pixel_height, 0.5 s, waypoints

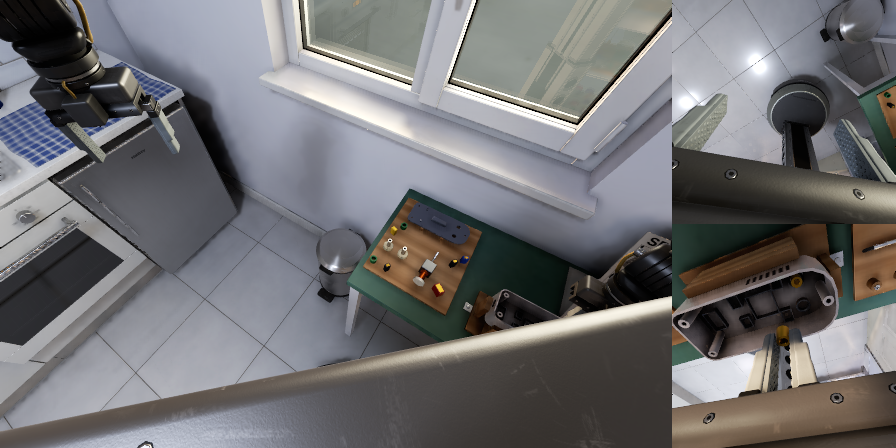R 516 631 149, -15 97 -18, 77 0 -63, 13. L -334 318 358, 0 100 0, 98 0 18, 110. Base. Camera 799, 0 84 55, 100 0 0

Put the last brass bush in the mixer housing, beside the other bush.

R566345118499460500494 L134148481 B500500501
